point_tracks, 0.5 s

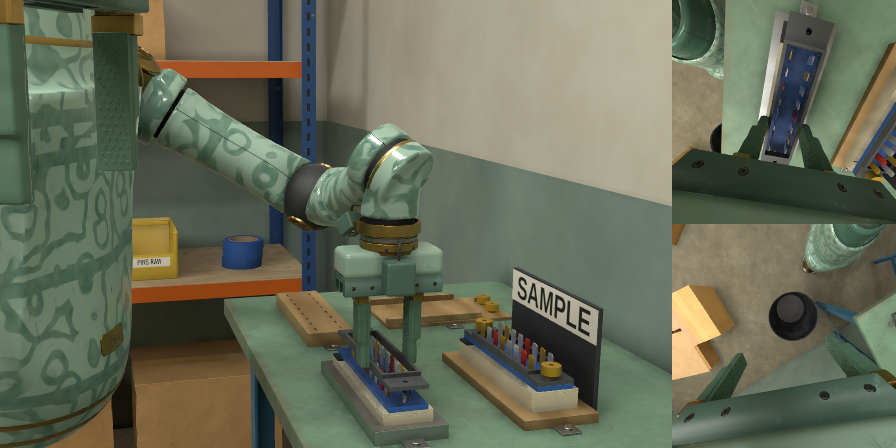R -130 -31 420, -1 98 18, 14 -18 97, 110. L 56 144 958, -1 98 18, 96 -4 26, 43. Base. Camera 384, 1 -98 -18
0: (55.5, -99.3, 0.398)
1: (-0.6, 176.1, 0.356)
2: (119.7, 146.7, 0.483)
10: (387.6, 246.9, 0.936)
11: (412.0, 350.0, 0.966)
12: (358.3, 354.4, 0.949)
base: (0.000, 0.000, 0.000)

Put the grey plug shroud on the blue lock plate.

0: (55.4, -99.4, 0.398)
1: (-0.6, 175.9, 0.356)
2: (119.7, 146.6, 0.483)
10: (387.3, 255.0, 0.937)
11: (407.5, 358.1, 0.966)
12: (362.2, 361.9, 0.952)
